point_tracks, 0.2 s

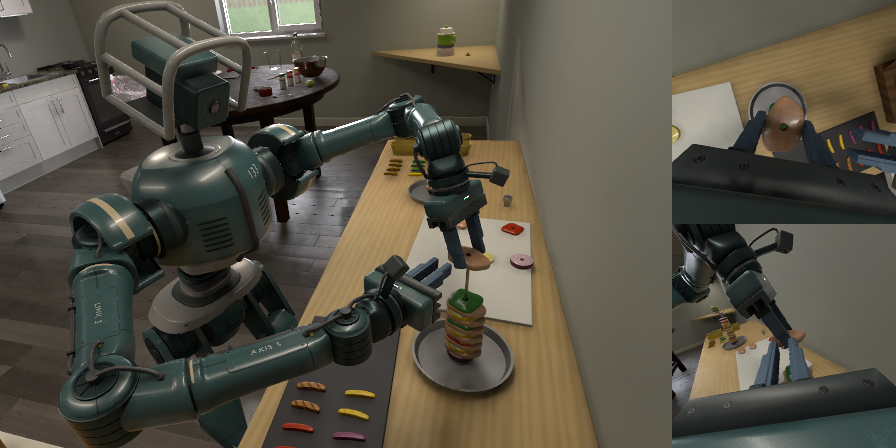R 167 72 693, 72 -37 58, 69 31 -65, 14. L 236 54 755, 32 92 24, -73 40 -56, 51. Base. Camera 704, -9 -86 -50
0: (389.8, 303.1, 0.623)
1: (428.6, 263.5, 0.704)
2: (446.5, 271.5, 0.681)
10: (451.2, 189.8, 0.726)
11: (456.8, 262.1, 0.735)
12: (478.9, 244.7, 0.775)
base: (0.000, 0.000, 0.000)

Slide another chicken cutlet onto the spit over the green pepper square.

0: (389.8, 303.1, 0.623)
1: (428.6, 263.5, 0.704)
2: (446.4, 271.6, 0.681)
10: (451.0, 189.8, 0.726)
11: (453.4, 264.5, 0.730)
12: (481.6, 242.5, 0.780)
